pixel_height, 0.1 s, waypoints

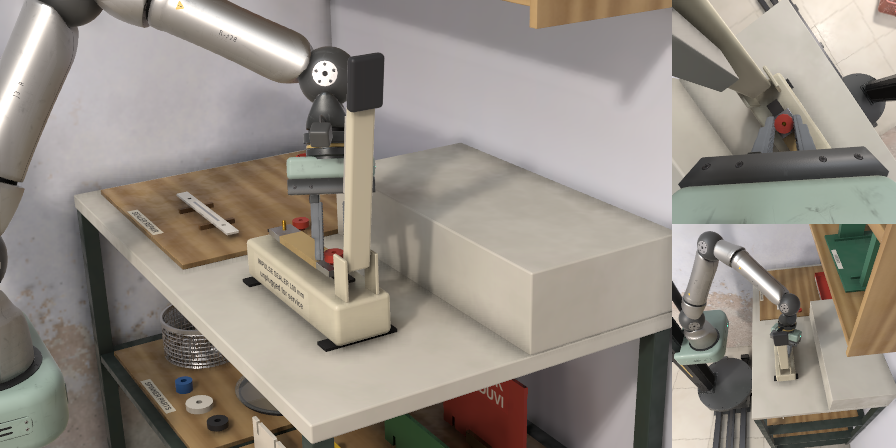R -25 543 1332, -1 94 -34, -100 0 3, 26. Base. Camera 645, -1 36 93, 100 4 0

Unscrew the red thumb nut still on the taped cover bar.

R333250101500441501490 B500500500
